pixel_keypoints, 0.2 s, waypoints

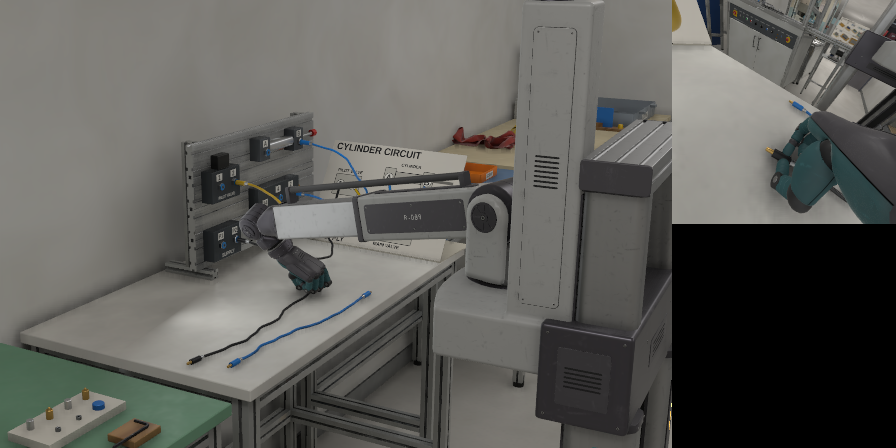R -56 168 2418, 9 85 52, 94 10 -33, 0, tips 18 37 104, 19 57 103, 7 32 75, -8 28 68, -17 30 59. Base. Camera 809, 0 -96 -27

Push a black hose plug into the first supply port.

R470536496472594499480595499t501512492i502489493m500500496r500500496l500500499
